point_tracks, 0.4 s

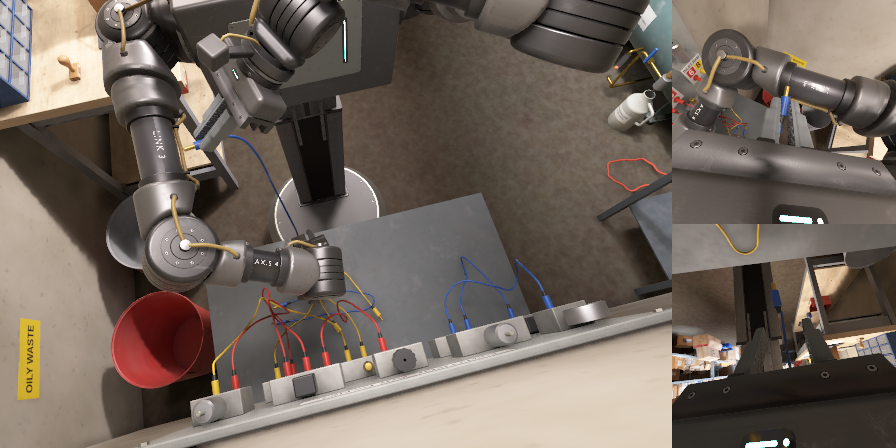R -89 37 940, -24 -35 91, -92 38 -9, 45. L -177 -119 537, -67 56 48, -47 -83 31, 10. Base. Camera 1078, -4 -33 -94
0: (306.5, 260.1, 0.831)
1: (310.6, 233.3, 0.943)
2: (285.5, 243.8, 0.937)
10: (256.1, 70.8, 0.479)
11: (202.1, 127.9, 0.542)
12: (210.3, 144.7, 0.532)
base: (0.000, 0.000, 0.000)

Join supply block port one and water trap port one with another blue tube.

0: (306.5, 260.0, 0.831)
1: (310.6, 233.2, 0.943)
2: (285.5, 243.7, 0.937)
10: (255.9, 70.7, 0.479)
11: (203.3, 130.6, 0.540)
12: (208.8, 141.8, 0.534)
